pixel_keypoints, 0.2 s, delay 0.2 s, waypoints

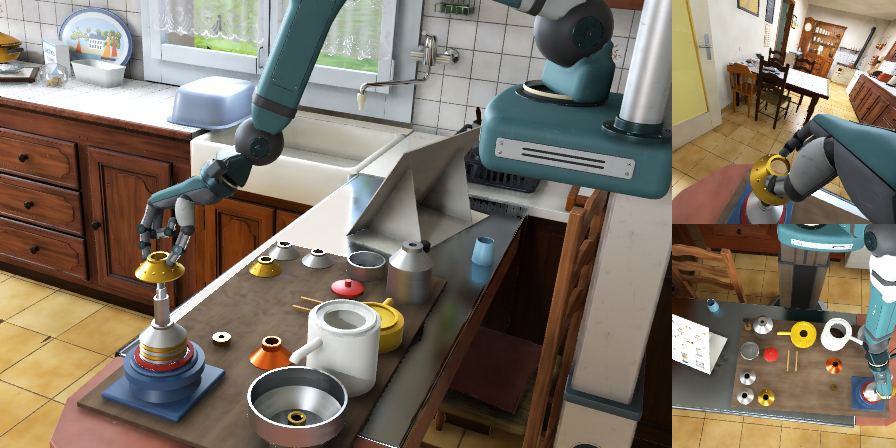R -276 48 1107, -24 97 -4, -91 -21 37, 18, tips 15 24 124, 15 69 125, 6 45 64. Camera 750, 6 -92 -39

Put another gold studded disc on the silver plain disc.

R343433499330547501318542497t501508498i501490498m500500500
